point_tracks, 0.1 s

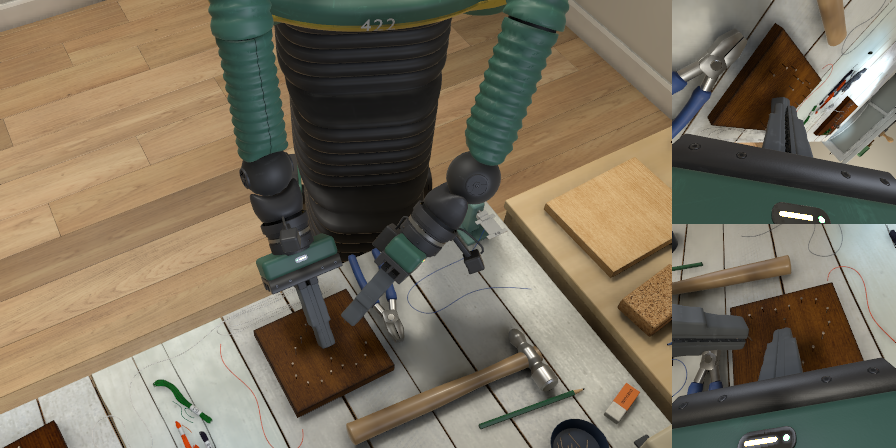R -17 167 1120, 31 93 19, -89 36 -28, 0. L 26 129 1097, -61 73 30, -31 13 -94, 2. Camera 1780, 0 -60 -80
0: (297.7, 261.5, 1.097)
1: (329.7, 333.7, 1.123)
2: (317.6, 339.0, 1.117)
10: (405.6, 252.5, 1.061)
11: (350.6, 314.4, 1.086)
12: (355.0, 310.6, 1.108)

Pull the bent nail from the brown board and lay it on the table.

0: (297.9, 266.3, 1.104)
1: (329.3, 337.3, 1.133)
2: (317.2, 342.6, 1.128)
10: (406.0, 253.3, 1.058)
11: (350.8, 314.8, 1.085)
12: (355.2, 311.8, 1.104)
